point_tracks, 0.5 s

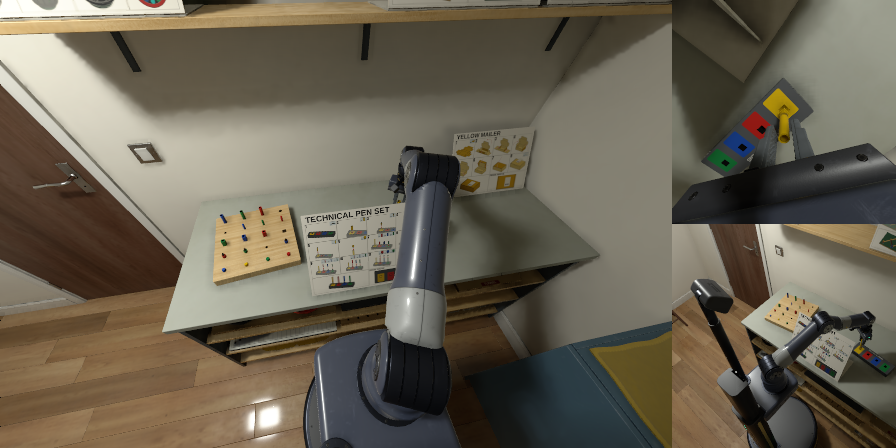R 264 -87 943, 1 65 76, -91 -31 27, 23. Base. Head -9 49. Camera 1598, 0 -65 -76
0: (404.3, 179.7, 0.852)
1: (402.8, 203.8, 0.938)
2: (392.8, 200.9, 0.949)
base: (0.000, 0.000, 0.000)
head: (-0.164, 0.861)

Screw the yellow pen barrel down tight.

0: (404.2, 179.8, 0.852)
1: (400.1, 203.1, 0.941)
2: (395.4, 201.7, 0.946)
